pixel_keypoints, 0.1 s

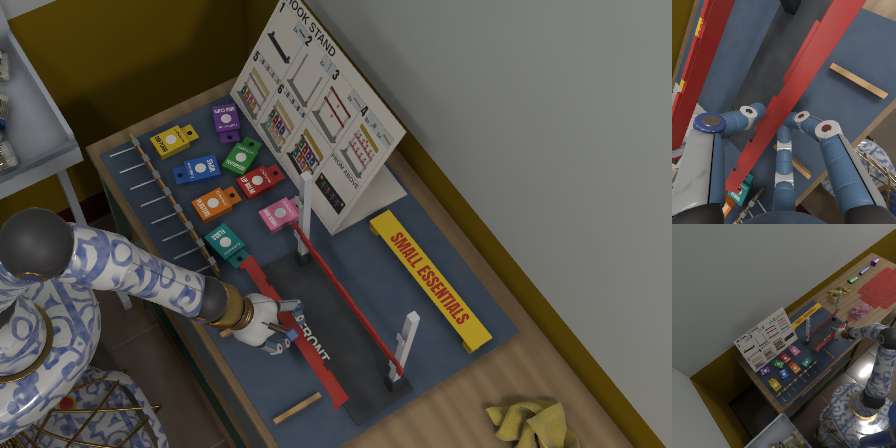R -91 195 1656, 47 30 83, -72 67 16, 15, tips 0 -32 147, 6 4 146, -6 4 146. Base. Camera 1674, 5 -48 -87

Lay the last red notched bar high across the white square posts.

R410630488463630480456642482t500508498i492494495m508495494 B500500500
